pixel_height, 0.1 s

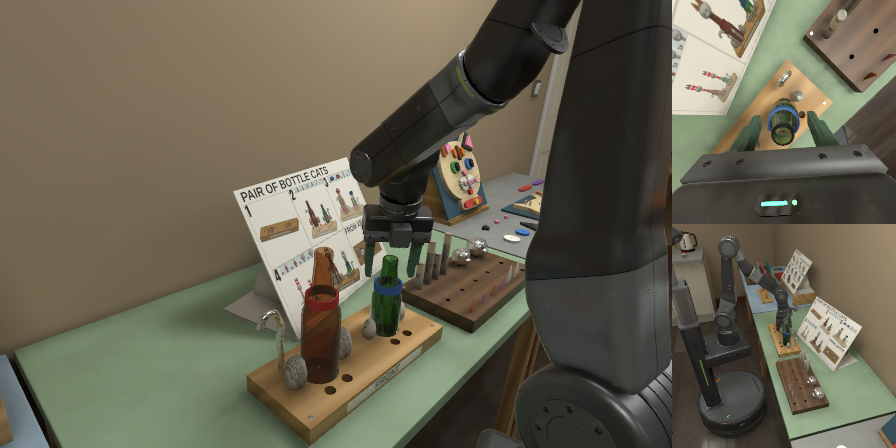R 112 332 669, -1 98 20, 100 0 5, 66. Base. Camera 483, 2 35 94, 100 -5 0

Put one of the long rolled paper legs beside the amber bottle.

R393255161501488501500 B500500500
